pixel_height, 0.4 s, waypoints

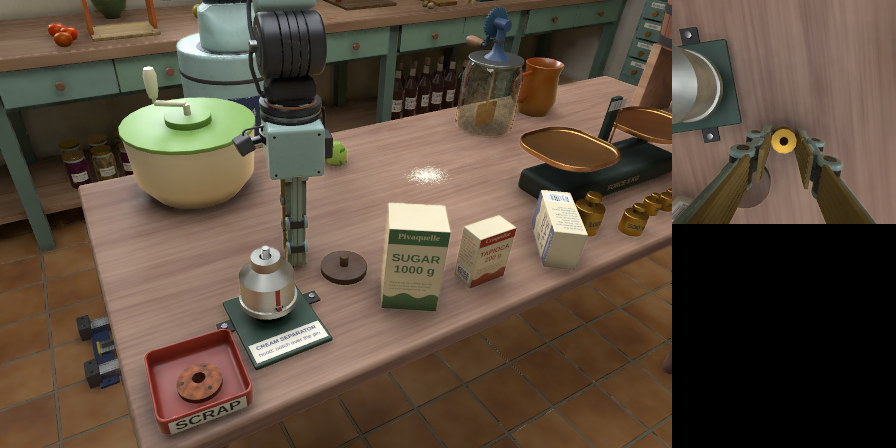R -61 528 691, -1 100 0, -21 0 98, 34. Camera 555, 1 57 82, 100 -2 0

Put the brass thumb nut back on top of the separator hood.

R292227078500481500466
